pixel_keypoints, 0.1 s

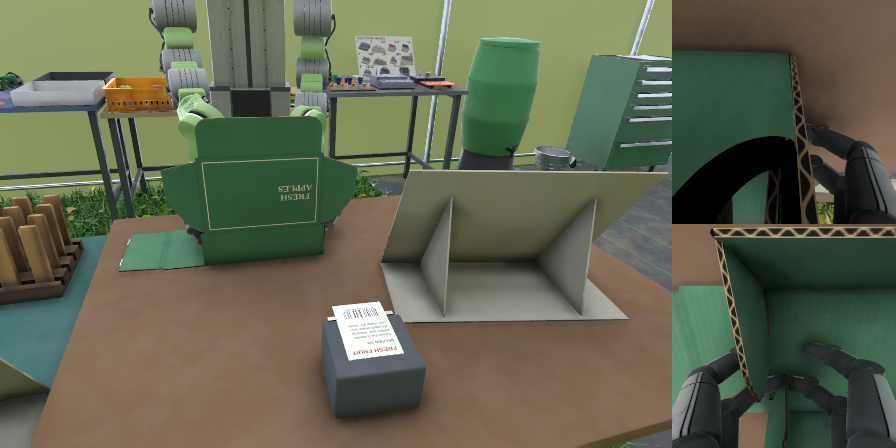R -266 36 950, -3 90 44, 97 -9 25, 37, tips 19 -25 142, 18 28 142, -18 7 135, -18 -8 135. L -47 22 996, 8 100 0, 97 -8 23, 5, tips 19 10 129, 18 -11 128, -18 -10 130, -18 10 130. Base. Camera 486, 3 -89 -45

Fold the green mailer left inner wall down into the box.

R373456510359533505399527513t499483505i500512503m500492495r500510495 L473441517482515501475516502t499496499i500504498m500508495r500491495
